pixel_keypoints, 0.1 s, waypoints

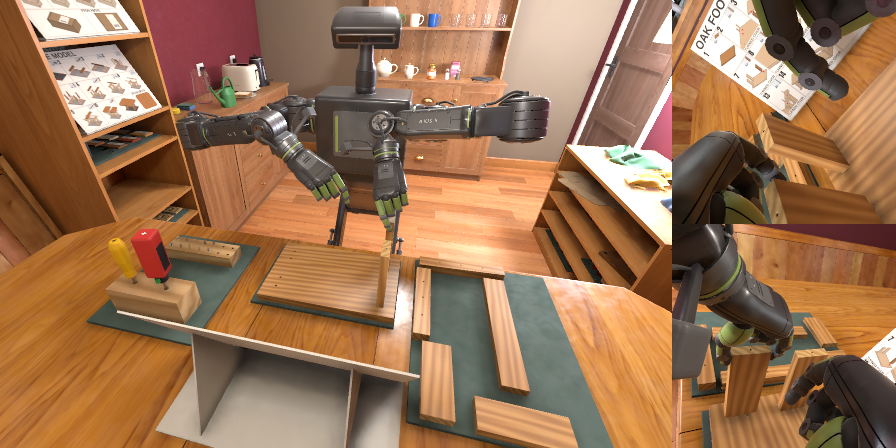R -3 -71 807, 38 65 66, 63 34 -69, 45, tips 15 6 121, 15 89 123, 6 43 74, -10 40 66, -22 39 59. L 133 -12 792, 29 83 48, 23 -54 81, 36, tips 16 -11 124, 15 -80 125, 6 -45 63, -10 -43 56, -22 -42 51. Base. Camera 1397, 0 -83 -56

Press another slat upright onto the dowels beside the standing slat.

R477400499491452496505461503t499500500i500500500m500500500r500499499l500500500 L542428505554487498552501512t501478497i502521496m500500500r500500500l501500501 B501500500
